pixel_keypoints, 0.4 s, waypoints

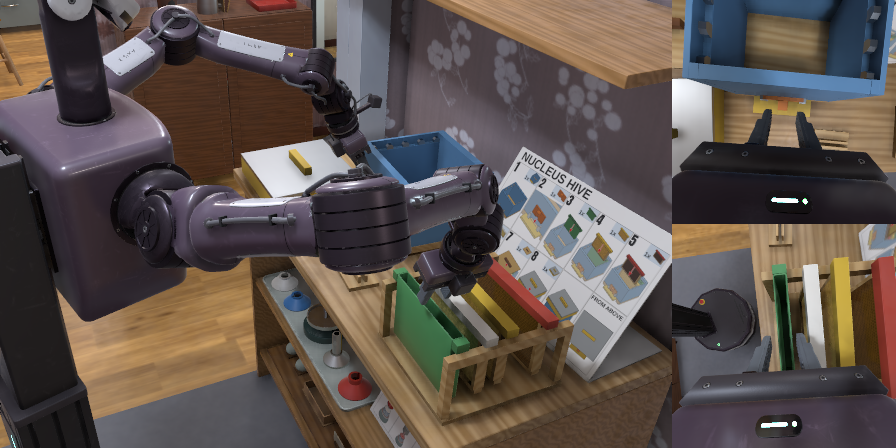R 168 118 1151, -18 55 82, 92 -19 33, 34. L 66 -120 1559, 37 71 60, 34 50 -80, 34. Base. Camera 900, 1 -85 -53

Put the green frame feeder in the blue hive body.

R618578520 L509359500532429500523413500 B500500500
